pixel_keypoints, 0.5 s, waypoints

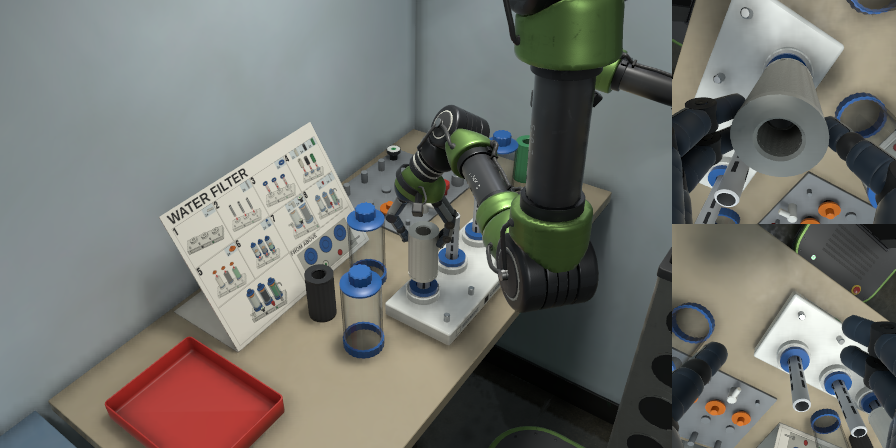R 429 -147 1370, 6 82 57, -1 57 -82, 79, tips 0 -49 146, 12 47 147, -12 47 147. L 162 22 1272, 12 80 59, -96 -5 26, 47, tips 0 32 145, 12 -34 146, -12 -32 146. Base. Camera 1774, -6 -80 -60

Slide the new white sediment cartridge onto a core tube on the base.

R717308500704372502716409498t500500500i500500500m500500500 L582458515571534513598536516t500479494i500518496m500517496 B500500500
